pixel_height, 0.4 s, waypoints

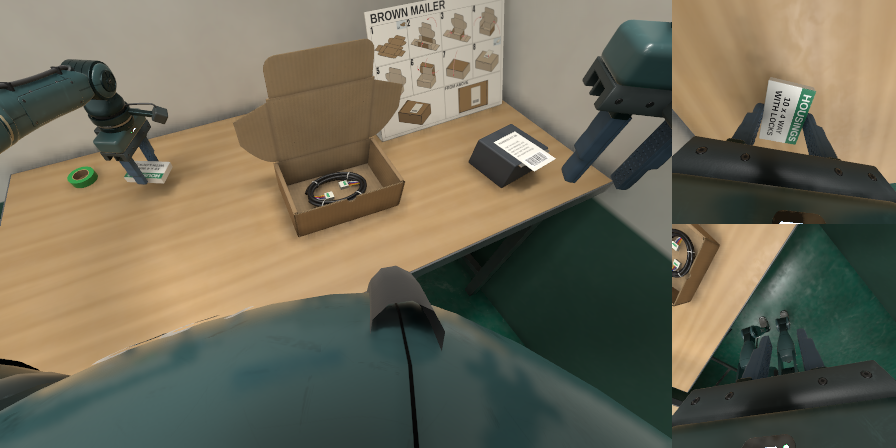R 259 214 219, 0 100 -1, 98 -1 -21, 36. L -429 492 510, -3 100 0, -5 0 -100, 54. Base. Head 9 54. Camera 555, 0 81 59, 100 0 0

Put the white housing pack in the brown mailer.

R619149367 L140160088500500500497 B500500500
